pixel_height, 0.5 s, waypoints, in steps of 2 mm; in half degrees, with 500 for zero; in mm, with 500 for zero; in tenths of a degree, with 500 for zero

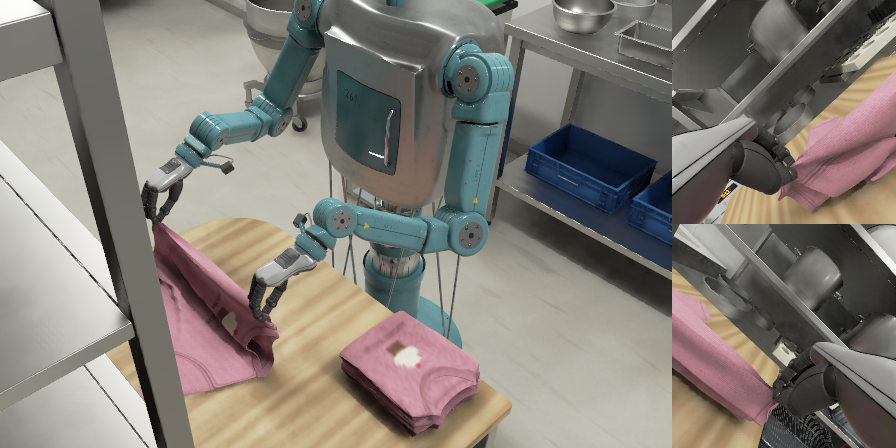R -390 937 1203, -25 94 -23, -70 -34 -63, 0, tips 17 47 121, 22 58 125, 4 54 123. L -133 938 916, -25 94 -23, 70 34 63, 0, tips 17 -42 123, 22 -58 125, 5 -57 125. Base. Camera 1848, 0 62 78, 100 0 0

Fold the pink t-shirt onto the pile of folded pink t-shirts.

R169219445496500505501t501517491i498483493m500496498 L275312445495500505500t501478490i498518493m500507497 B500500500
